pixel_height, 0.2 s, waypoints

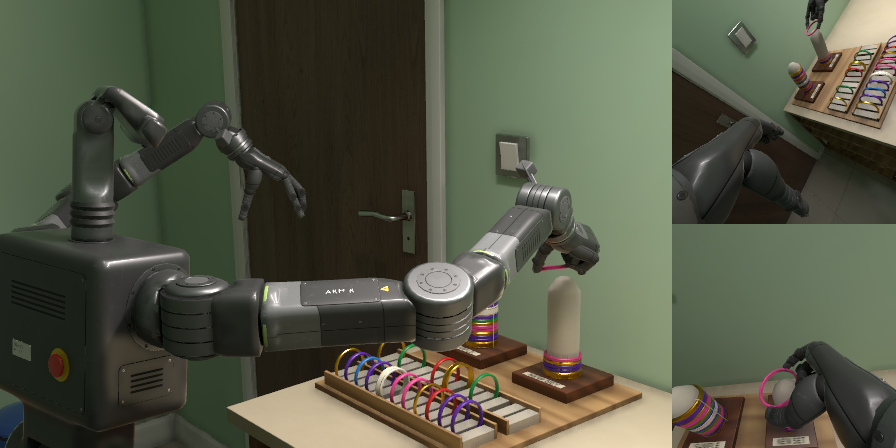R 379 452 1608, -18 77 61, 96 0 28, 42, tips 16 8 124, 15 85 126, 7 45 63, -11 43 56, -22 42 51. L -144 396 1867, 0 100 0, -99 0 -11, 96, tips 15 12 123, 21 -106 124, 4 -106 125, -13 -107 122, -28 -104 102. Base. Camera 691, -1 22 98, 100 3 0

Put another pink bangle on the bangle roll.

R565265237504501502485t500513500i501488500m500499500r500500500l500500500 L270212295 B500500500
